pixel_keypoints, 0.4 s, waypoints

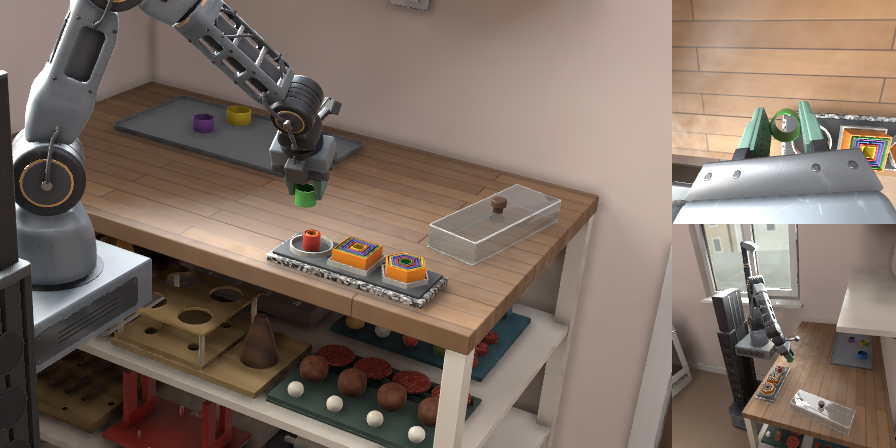R -47 -65 1851, 7 62 78, 95 19 -24, 36. Base. Camera 827, 7 -90 -42

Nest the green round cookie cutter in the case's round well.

R472397471463467472493476473 B500500500
